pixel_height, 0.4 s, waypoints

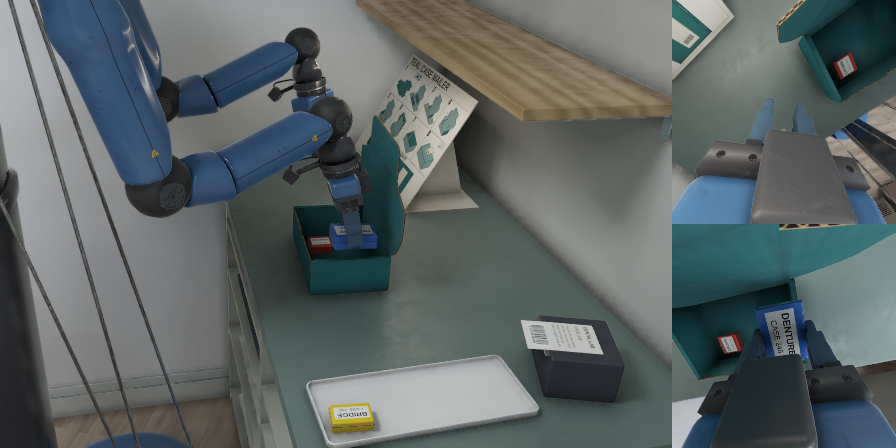R 59 617 1187, 22 97 4, 16 0 -99, 57. L 0 572 1481, 23 96 -13, -55 2 -84, 30. Base. Camera 735, 2 45 89, 100 -5 0

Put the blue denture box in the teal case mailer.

R346241068500498500496 L322148162 B500500500
